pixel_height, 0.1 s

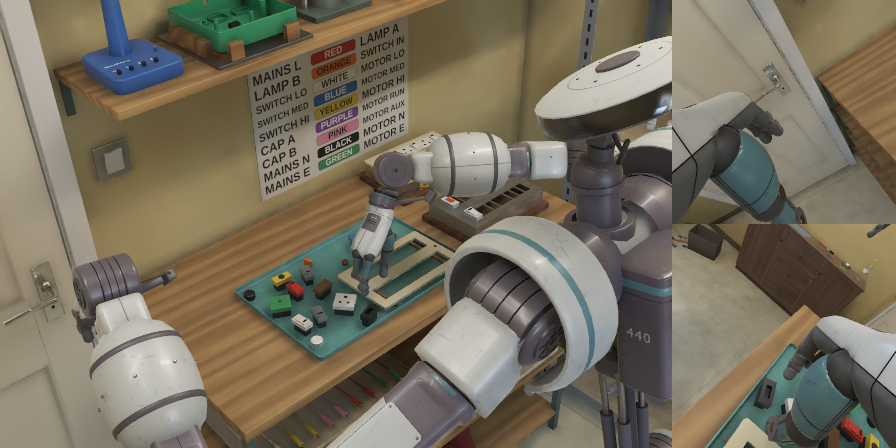R 29 1142 1450, 0 100 0, -59 0 -81, 34, tips 21 21 153, 21 96 155, 9 54 93. L -436 961 1052, 0 100 0, 65 0 -76, 119, tips 21 14 152, 30 -130 154, 6 -130 154. Base. Camera 1249, -3 56 83, 100 5 0

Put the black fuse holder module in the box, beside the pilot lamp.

R368292088500491499499t500500500i500500500m500500500 L113349288500500500500 B500500500
